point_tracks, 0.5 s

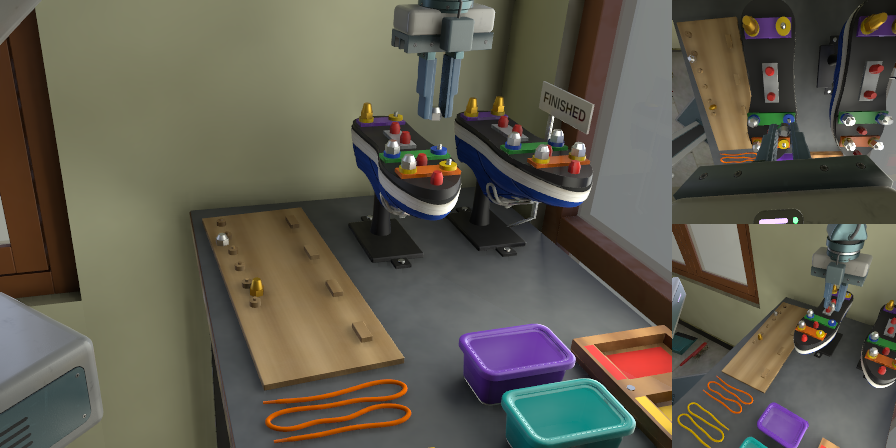R 123 -145 836, -3 90 44, 94 -12 31, 17. Base. Camera 1229, 3 -90 -44
0: (444.1, 5.8, 0.783)
1: (420.8, 107.2, 0.830)
2: (447.6, 105.1, 0.842)
base: (0.000, 0.000, 0.000)

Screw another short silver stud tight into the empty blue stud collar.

0: (449.6, 12.6, 0.783)
1: (433.3, 113.1, 0.833)
2: (447.9, 111.7, 0.840)
